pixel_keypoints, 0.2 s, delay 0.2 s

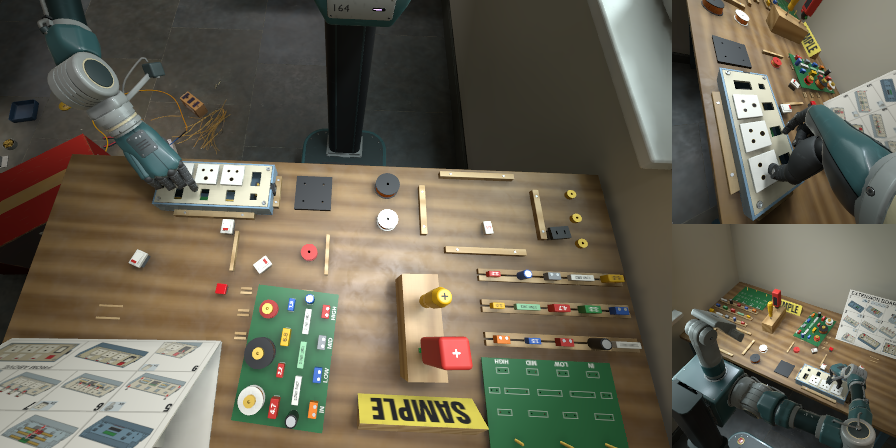R -326 -101 659, -1 34 94, 68 69 -24, 35, tips 15 13 124, 15 81 125, 7 44 74, -10 40 66, -21 40 58. Base. Camera 667, 1 -33 -95

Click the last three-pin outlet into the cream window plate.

R329390550350424540361446543t500501500i500500500m500500500r500500500l500499501 B500500500
